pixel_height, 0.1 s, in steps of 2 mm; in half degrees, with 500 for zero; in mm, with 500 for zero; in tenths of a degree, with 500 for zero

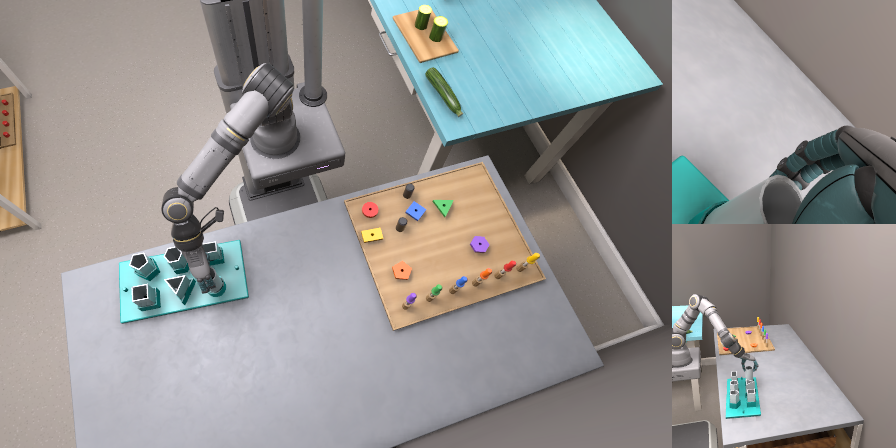R -267 1052 328, 1 100 0, 22 -1 -98, 35, tips 13 14 104, 20 61 105, 5 62 105. Base. Camera 1988, 4 91 41, 100 -4 0

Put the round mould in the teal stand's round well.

R209277460500500500485t501521495i499489498m500489497 B500500500
